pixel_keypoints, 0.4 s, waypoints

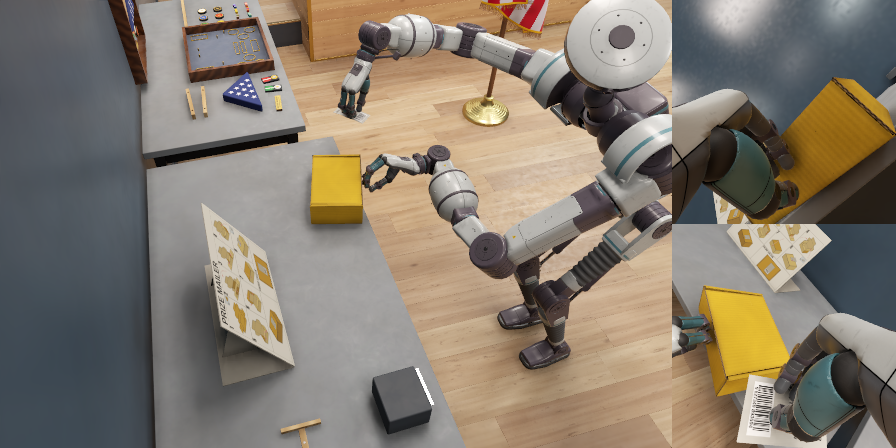R 68 -398 1874, 2 69 72, -68 54 -50, 15, tips 21 40 154, 30 76 154, 6 76 154. L 118 -136 1859, -70 69 15, 62 50 60, 14, tips 22 -41 153, 30 -75 154, 6 -75 154. Base. Camera 1303, -2 -69 -72

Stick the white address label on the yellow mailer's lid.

R519283500521326499516331502t500499500m500500501 L559402500536442498532436502t500500500i500500500m500500500 B500500500
